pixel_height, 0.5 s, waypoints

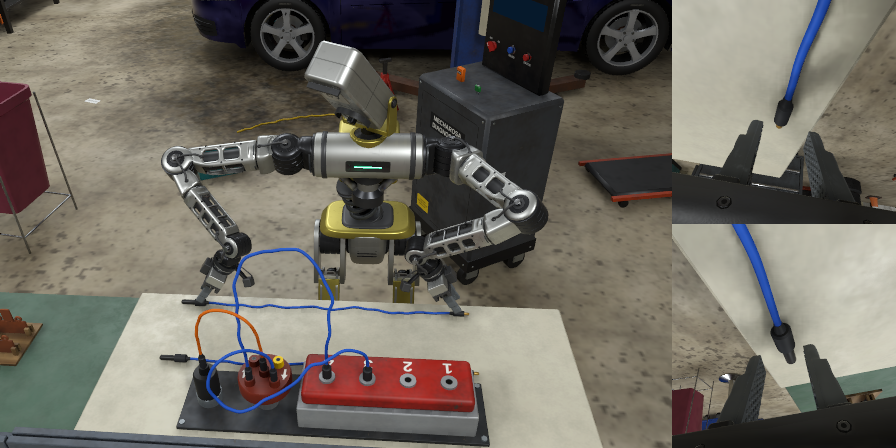R -394 1137 1257, -56 83 5, -9 0 -100, 38. L 306 1138 1205, 54 84 -4, 8 0 100, 40. Base. Camera 1185, -1 58 81, 100 2 0

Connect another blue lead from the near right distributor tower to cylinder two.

R201301013499499500500 L457311013500499500492 B500500500
